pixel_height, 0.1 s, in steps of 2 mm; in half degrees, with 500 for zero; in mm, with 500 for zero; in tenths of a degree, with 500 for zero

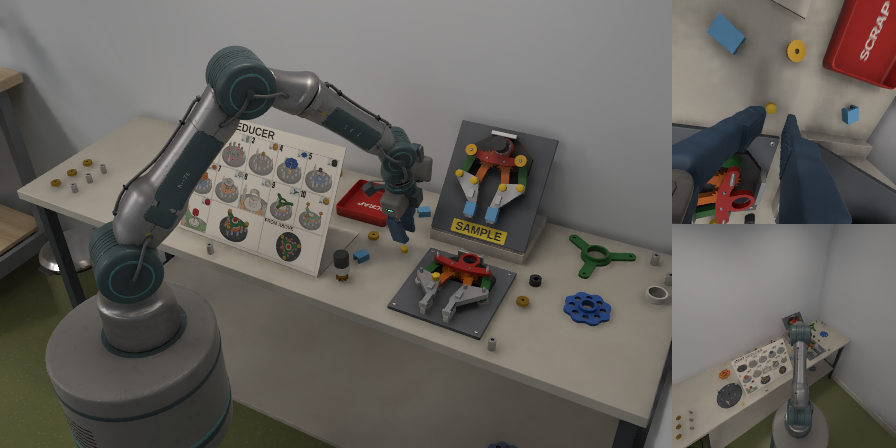R 117 998 1342, 13 97 21, 48 -25 84, 24. Base. Camera 1911, -3 59 81, 100 5 0

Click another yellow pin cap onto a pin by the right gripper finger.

R405234446 B500500500
